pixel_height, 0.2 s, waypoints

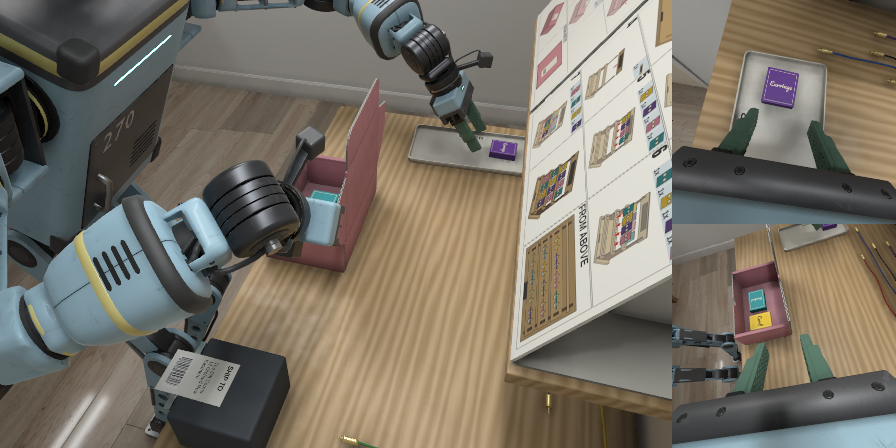R -43 482 519, 22 71 67, 95 -1 -31, 40. L 268 638 931, 55 81 -19, -33 0 -94, 62. Base. Camera 682, -2 69 73, 100 3 0

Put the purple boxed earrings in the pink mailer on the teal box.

R314220199 L491137039500499501498 B500500500
